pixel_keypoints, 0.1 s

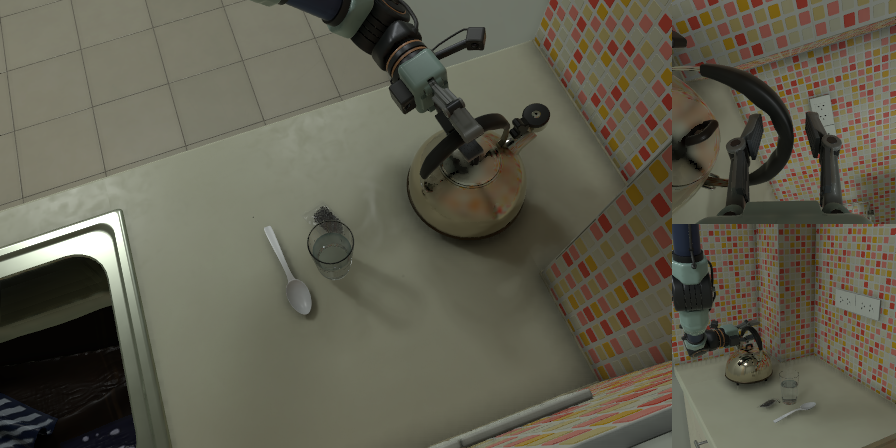R 176 -110 703, 49 79 -37, -25 -28 -93, 49. Base. Camera 1680, -5 -39 -92

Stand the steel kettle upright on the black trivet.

R582279500633388497632357503 B500500500
